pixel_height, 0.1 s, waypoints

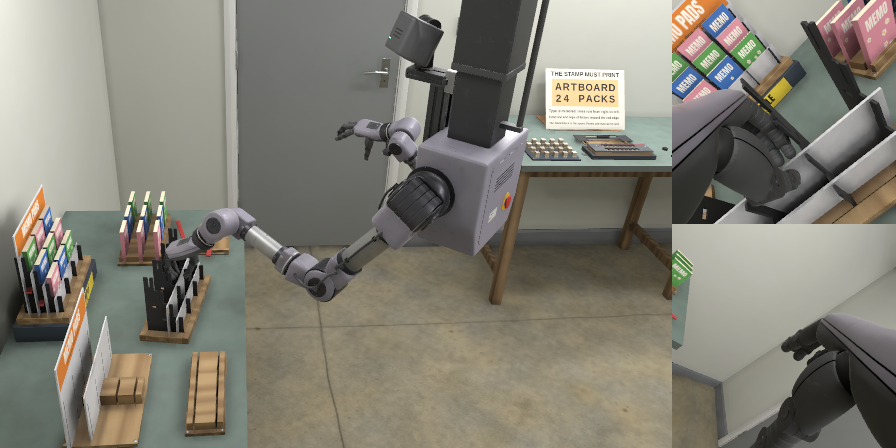R 112 894 2084, -35 80 48, -83 -51 25, 96, tips 15 -12 123, 26 105 124, 5 106 125, -16 106 122, -40 102 103. L -367 1078 1557, -9 100 0, 98 9 -16, 11, tips 15 -34 124, 22 -60 125, 5 -60 124, -12 -60 121, -30 -58 110. Base. Camera 1189, 3 50 87, 100 -6 0

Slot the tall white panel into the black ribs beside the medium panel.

R352146296499500500500t500500500i500500500r500500500 L180270117500500501501t500500500i500499500m500499500r500499500l500498500 B501500500
